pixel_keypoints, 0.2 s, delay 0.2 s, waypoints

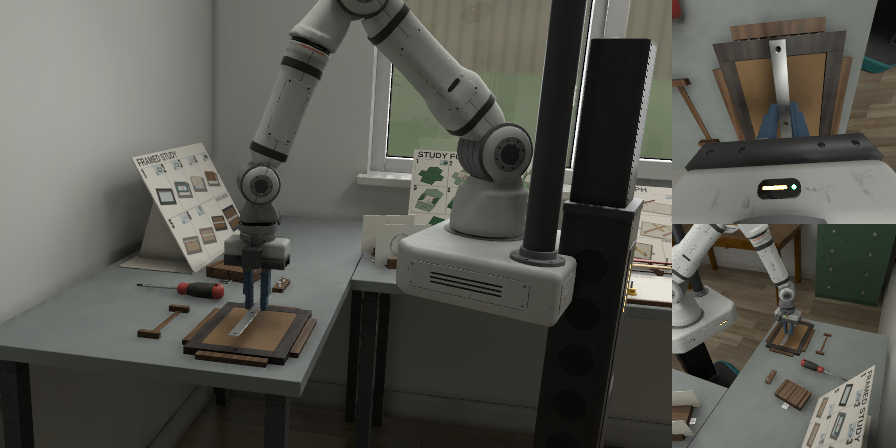R -146 144 1130, -4 97 22, 99 7 -15, 17. Base. Camera 450, 5 -97 -22

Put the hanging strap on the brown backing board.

R421533503415626502425628504 B499500500
